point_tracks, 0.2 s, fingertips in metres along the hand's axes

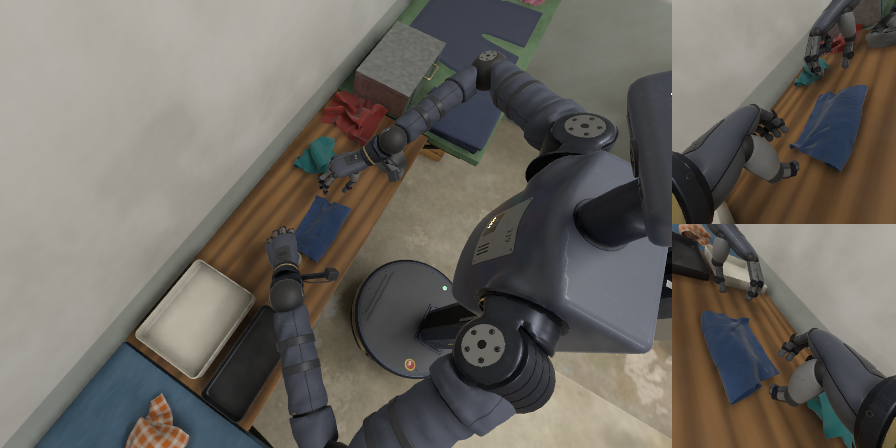R -2 -105 905, -30 51 81, -93 3 -36, 47, tips 15 16 124, 24 78 126, 6 78 125, -10 41 66, -21 39 59. L -117 66 829, -2 10 100, 26 96 -9, 48, tips 15 -15 124, 21 -78 125, 4 -78 125, -13 -79 121, -28 -81 110. Base. Camera 876, 7 -38 -92
0: (347.6, 161.1, 0.809)
1: (344.7, 188.3, 0.918)
2: (324.0, 188.0, 0.893)
3 thumb: (0.015, 0.016, 0.124)
4 index: (0.024, 0.078, 0.126)
5 middle: (0.006, 0.078, 0.125)
6 ring: (-0.010, 0.041, 0.066)
7 little: (-0.021, 0.039, 0.059)
10: (286.2, 245.9, 0.709)
11: (295.6, 258.9, 0.825)
12: (289.5, 235.0, 0.832)
13 thumb: (0.015, -0.015, 0.124)
14 index: (0.021, -0.078, 0.125)
15 middle: (0.004, -0.078, 0.125)
16 ring: (-0.013, -0.079, 0.121)
17 little: (-0.028, -0.081, 0.110)
base: (0.000, 0.000, 0.000)

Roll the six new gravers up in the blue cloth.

0: (345.9, 164.8, 0.798)
1: (346.5, 193.1, 0.906)
2: (322.4, 191.4, 0.885)
3 thumb: (0.015, 0.012, 0.124)
4 index: (0.024, 0.082, 0.126)
5 middle: (0.006, 0.081, 0.125)
7 little: (-0.022, 0.039, 0.059)
10: (290.6, 241.3, 0.708)
11: (302.4, 257.3, 0.822)
12: (292.7, 232.0, 0.832)
13 thumb: (0.015, -0.011, 0.124)
14 index: (0.021, -0.082, 0.125)
15 middle: (0.004, -0.081, 0.125)
16 ring: (-0.013, -0.082, 0.121)
17 little: (-0.028, -0.084, 0.110)
